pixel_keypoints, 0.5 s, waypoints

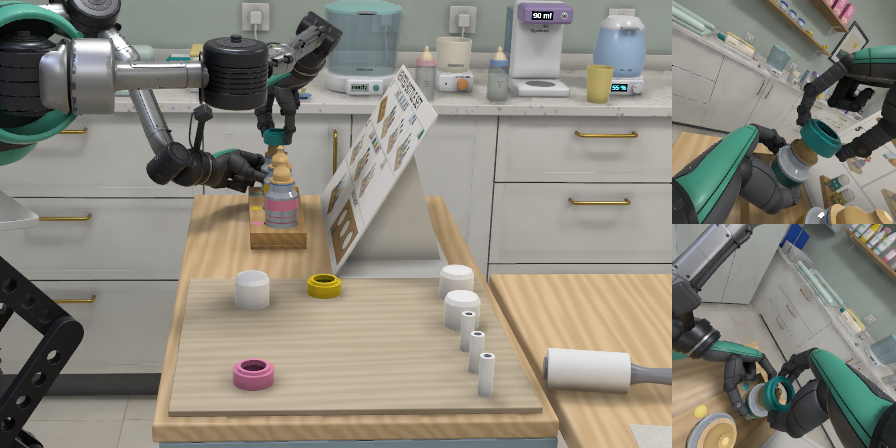R -107 -166 2043, -2 95 32, -60 -27 76, 44, tips 15 16 124, 23 75 125, 5 75 125, -10 42 56, -22 42 51. L -115 -87 2069, 92 34 21, 10 33 -94, 49, tips 15 -15 124, 24 -80 125, 7 -80 125, -10 -43 56, -22 -42 51. Base. Camera 642, 2 -95 -32

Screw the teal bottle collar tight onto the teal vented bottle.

R441270501448371504433363498t501526494i499490498m500485495r500500500l501500500 L377395500438435504436423497t501474495i499514498m500513497r500501500l500500500 B500500500
